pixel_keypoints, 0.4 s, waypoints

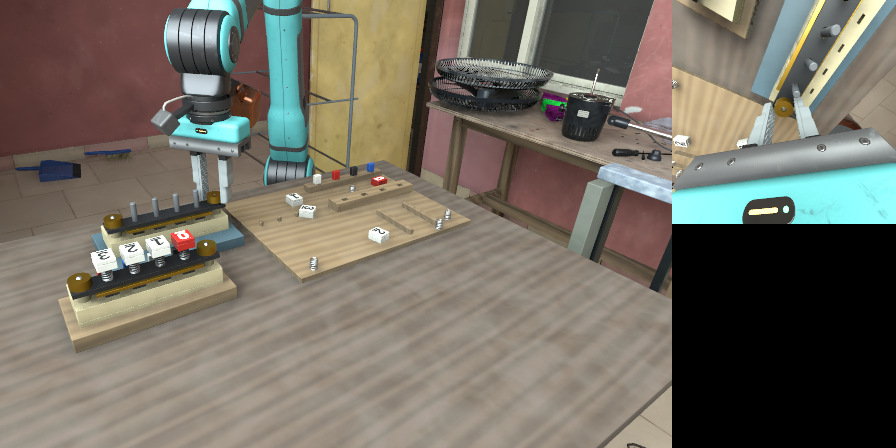R -191 -49 765, -5 88 47, -97 -16 20, 29. Camera 402, 5 -88 -47

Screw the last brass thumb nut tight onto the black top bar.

R373340499388457493370447506
